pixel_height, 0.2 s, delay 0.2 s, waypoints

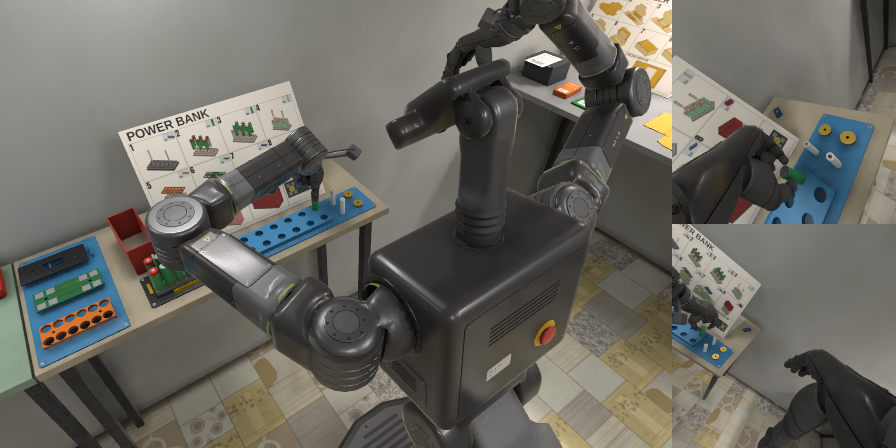R 263 422 880, 0 100 0, -56 0 83, 96, tips 15 -12 123, 21 106 124, 4 106 125, -13 107 122, -28 104 102. L -64 694 875, 0 100 0, 7 0 -100, 12, tips 14 -28 124, 15 -67 125, 6 -43 74, -10 -40 66, -21 -39 60. Base. Camera 761, -1 67 74, 100 2 0

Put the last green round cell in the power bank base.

R466084339500500500500 L314192067500500500499t500499500i499501500m500500500r500500499l500500500 B500500500
